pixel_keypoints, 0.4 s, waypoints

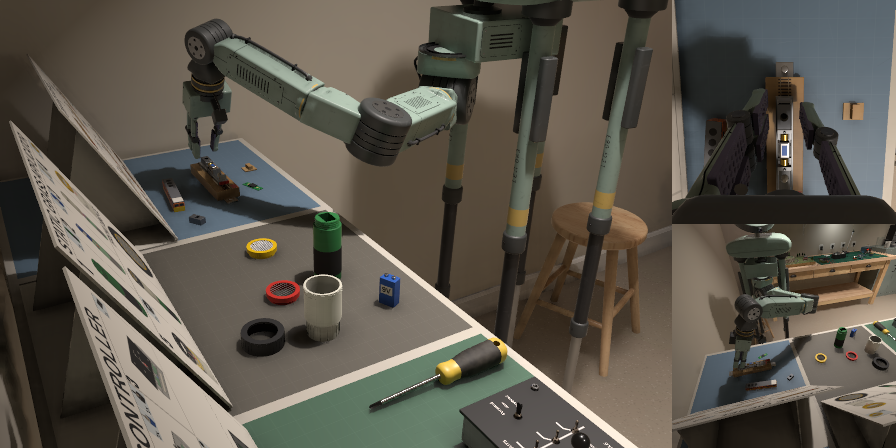R -277 -169 1382, -18 68 71, 88 -21 43, 31. Camera 1404, 0 -89 -45

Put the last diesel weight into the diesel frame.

R379282489356359476379359481
